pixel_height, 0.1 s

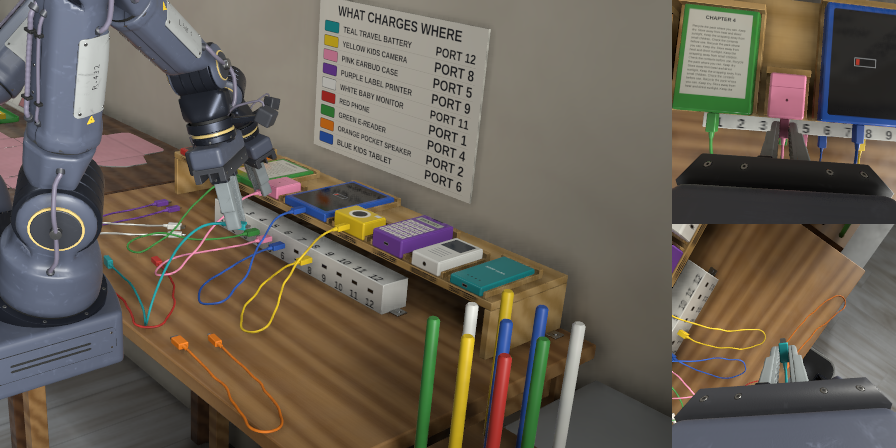R -123 473 1248, 26 97 -5, -19 0 -98, 13. L -115 573 1696, 29 92 24, 65 0 -76, 13. Base. Camera 696, 2 35 94, 100 -5 0

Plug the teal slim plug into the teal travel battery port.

R235219221500525500488 L260186124500500500517 B500500500
